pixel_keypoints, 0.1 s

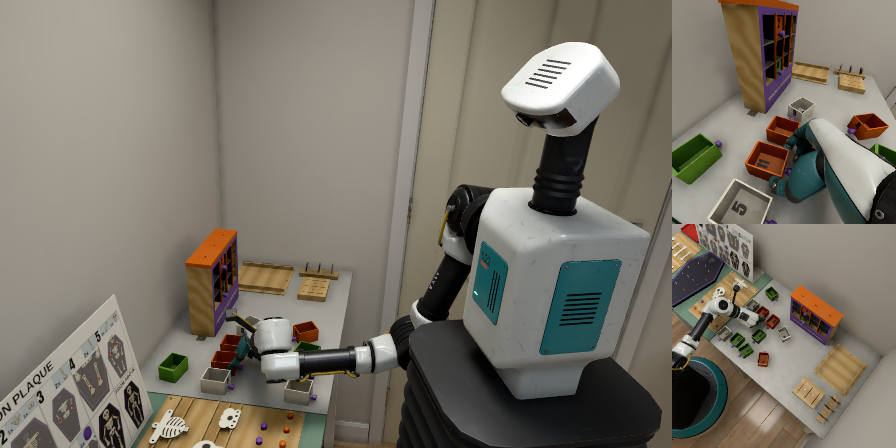R -254 338 1218, -58 74 34, 5 -38 92, 24, tips 15 20 124, 15 74 125, 6 44 71, -10 40 63, -21 39 57. Base. Camera 831, 5 -92 -39

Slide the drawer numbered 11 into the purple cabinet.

R423643494396697500399685489t501515497i502484497m500500498r500500498l501500498 B500500500
